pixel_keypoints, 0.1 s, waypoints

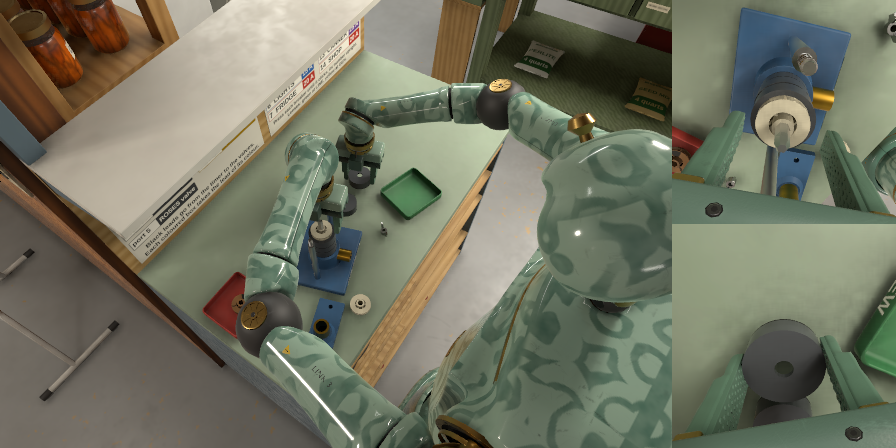R 61 -122 1138, 5 52 85, 96 21 -18, 57. L -32 -2 928, 5 53 85, 96 22 -19, 62. Base. Camera 942, -5 -52 -85

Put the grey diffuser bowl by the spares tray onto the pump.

R518372456505418459532426460 L482436458506499461469482465 B500500500
